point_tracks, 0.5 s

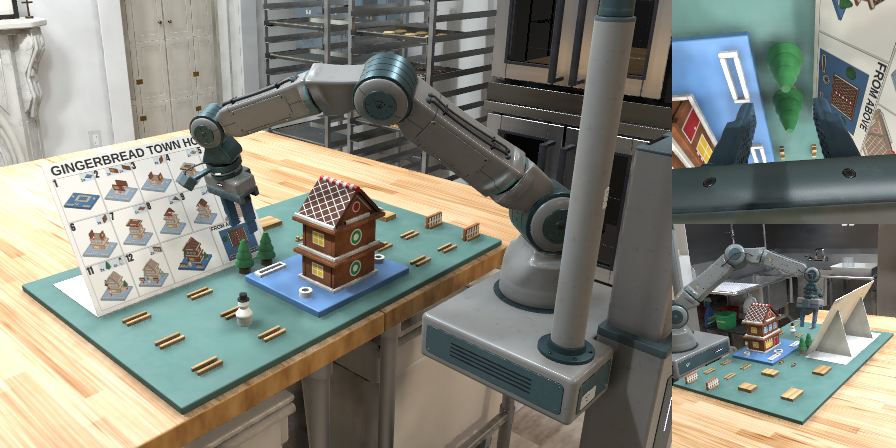R -193 -1 1401, 18 83 53, -72 -25 65, 48. Base. Camera 1547, 0 -93 -37
0: (226.4, 172.2, 1.337)
1: (252.3, 226.7, 1.379)
2: (231.8, 218.4, 1.422)
base: (0.000, 0.000, 0.000)

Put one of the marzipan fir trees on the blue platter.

0: (226.0, 179.5, 1.344)
1: (251.5, 233.6, 1.385)
2: (231.1, 225.1, 1.429)
